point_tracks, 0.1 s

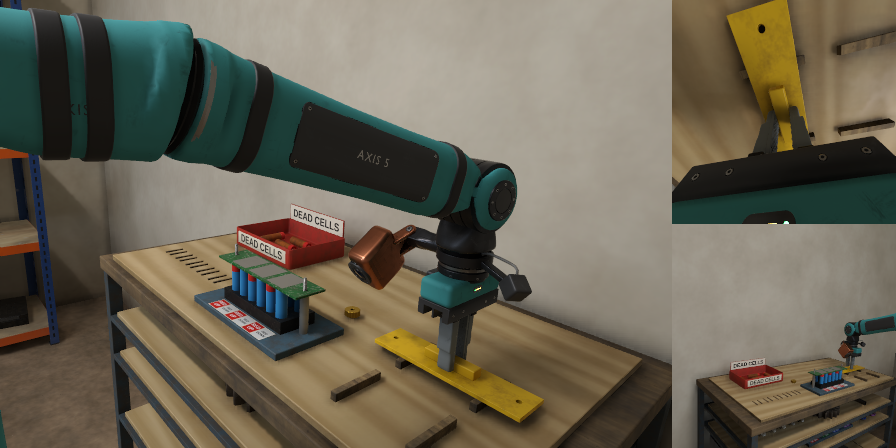R 156 178 647, -5 96 26, -75 14 -65, 17. Base. Camera 377, 5 -96 -26
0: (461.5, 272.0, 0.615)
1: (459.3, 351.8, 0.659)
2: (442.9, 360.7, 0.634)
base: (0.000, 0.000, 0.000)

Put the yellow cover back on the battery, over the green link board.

0: (460.6, 260.3, 0.613)
1: (456.7, 342.1, 0.653)
2: (444.1, 348.6, 0.635)
